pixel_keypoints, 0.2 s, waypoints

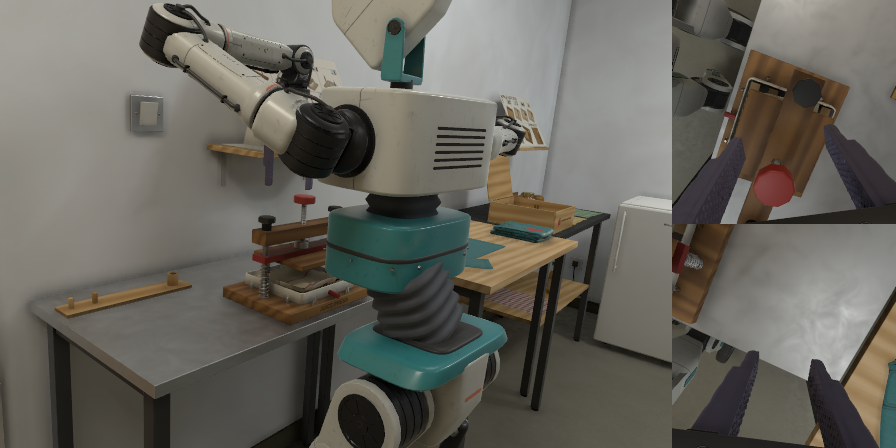R 153 -78 1431, -8 98 20, 37 -16 91, 50. L -104 -93 1144, -8 97 22, -98 -11 17, 80. Base. Camera 450, 7 -97 -21

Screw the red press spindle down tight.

R558391500550458500557454500 L427358423402443424448449423
